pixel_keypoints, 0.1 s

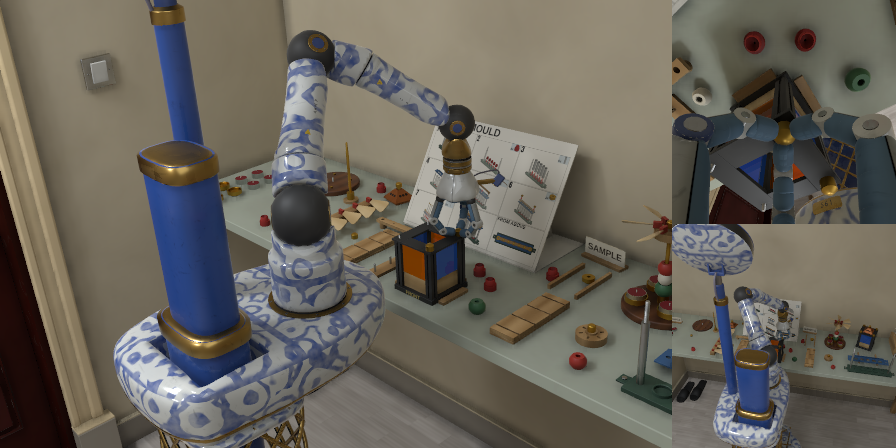R 266 22 1716, 8 91 41, -38 41 -83, 12, tips 0 -14 131, 13 7 132, -13 7 132. Base. Camera 891, -8 -90 -42

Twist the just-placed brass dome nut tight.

R620437501624512495618516505t500506496i489494492m511495492 B500500500
